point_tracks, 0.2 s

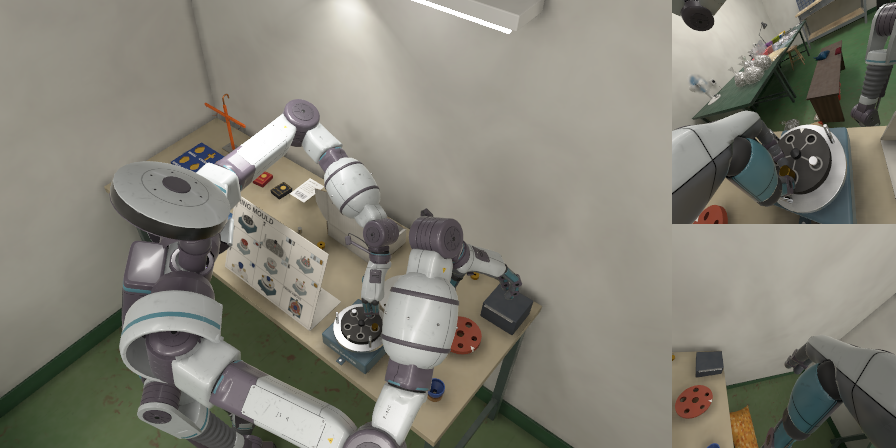R 324 153 1372, 4 69 73, 100 -8 2, 119, tips 21 -14 152, 30 130 154, 6 130 155. L 107 262 1840, 3 69 72, 10 -72 68, 5, tips 22 -40 153, 24 -75 154, 9 -56 79. Base. Camera 2440, -4 -69 -72
0: (483.0, 255.9, 1.285)
1: (445.9, 292.2, 1.371)
2: (505.9, 287.1, 1.374)
3: (0.021, -0.014, 0.152)
4: (0.030, 0.130, 0.154)
5: (0.006, 0.130, 0.155)
10: (370.2, 283.9, 1.754)
11: (370.0, 304.6, 1.849)
12: (369.5, 311.2, 1.832)
13: (0.022, -0.040, 0.153)
14: (0.024, -0.075, 0.154)
15: (0.009, -0.056, 0.079)
base: (0.000, 0.000, 0.000)

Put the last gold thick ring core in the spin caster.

0: (482.8, 255.7, 1.285)
1: (445.8, 292.0, 1.371)
2: (505.8, 286.9, 1.374)
10: (369.7, 284.1, 1.755)
11: (369.8, 305.2, 1.849)
12: (369.4, 310.5, 1.835)
13: (0.024, -0.052, 0.150)
14: (0.026, -0.065, 0.151)
